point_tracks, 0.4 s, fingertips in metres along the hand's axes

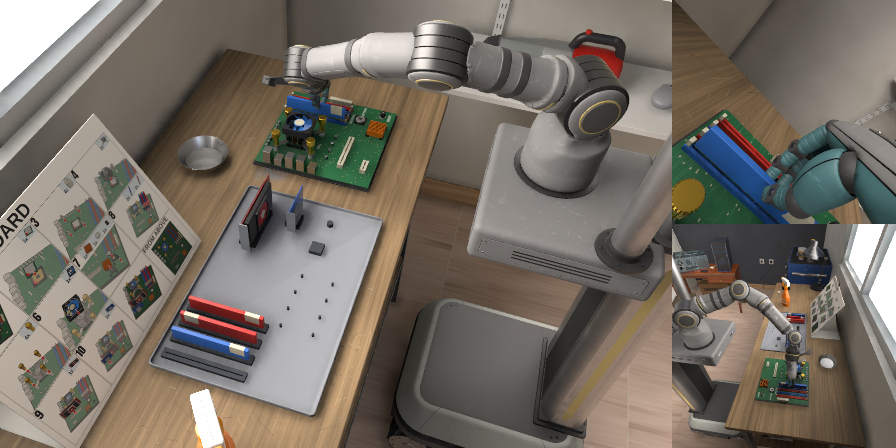R -36 -264 1369, 2 58 82, 34 -77 54, 3, tips 13 31 104, 20 46 105, 5 47 105. Base. Camera 926, 3 -65 -76
0: (316.0, 57.0, 1.271)
1: (316.4, 104.6, 1.363)
2: (320.1, 97.6, 1.375)
3 thumb: (0.013, 0.031, 0.104)
4 index: (0.020, 0.046, 0.105)
5 middle: (0.005, 0.047, 0.105)
base: (0.000, 0.000, 0.000)

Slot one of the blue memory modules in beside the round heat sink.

0: (316.2, 60.6, 1.278)
1: (316.7, 107.3, 1.370)
2: (320.0, 101.1, 1.381)
3 thumb: (0.016, 0.042, 0.100)
4 index: (0.019, 0.041, 0.104)
5 middle: (0.005, 0.043, 0.104)
